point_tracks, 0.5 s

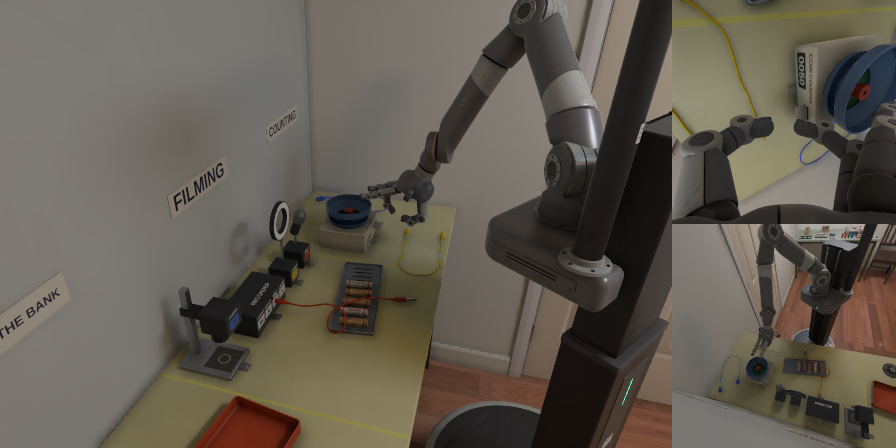R 195 -26 1524, -36 69 63, -80 -57 17, 24, tips 0 -25 158, 30 122 159, 0 22 160, -30 123 159. Base. Camera 834, -1 -87 -49
0: (413.4, 187.4, 1.448)
1: (401.9, 218.9, 1.520)
2: (390.5, 211.1, 1.528)
3: (0.000, -0.025, 0.158)
4: (0.030, 0.122, 0.159)
5: (0.000, 0.022, 0.160)
6: (-0.030, 0.123, 0.159)
base: (0.000, 0.000, 0.000)

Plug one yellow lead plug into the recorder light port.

0: (416.7, 182.7, 1.480)
1: (408.5, 215.3, 1.548)
2: (397.8, 207.7, 1.564)
4: (0.030, 0.126, 0.156)
6: (-0.030, 0.126, 0.156)
